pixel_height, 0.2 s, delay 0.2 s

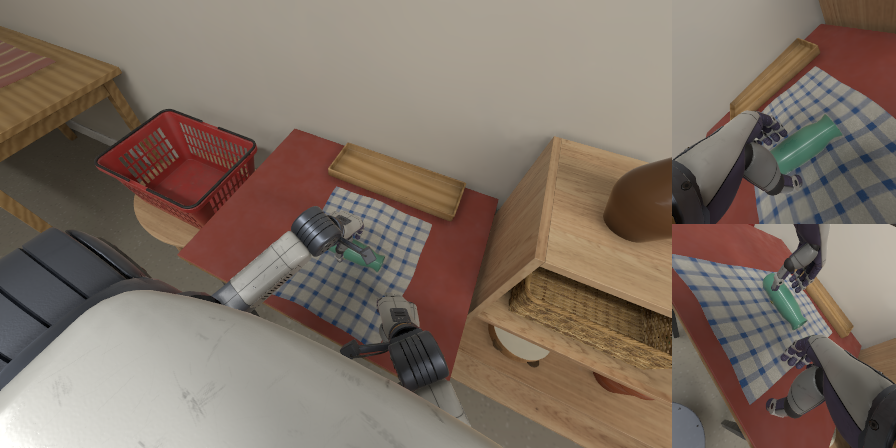R 108 682 188, 0 100 0, 0 0 100, 63, tips 14 8 125, 21 86 126, 4 86 125, -12 87 122, -28 88 109. L 30 650 378, 0 100 1, -52 0 -85, 65, tips 15 -7 124, 21 -86 125, 4 -87 125, -13 -87 122, -28 -89 109. Base. Head 30 56. Camera 728, 0 83 57, 100 0 0

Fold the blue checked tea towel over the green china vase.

R370320031500507500501t500499500i500500500m500500500r500500500 L312259076499515500501t500500500m500499500r500499500l500499500 B500500500 E499500
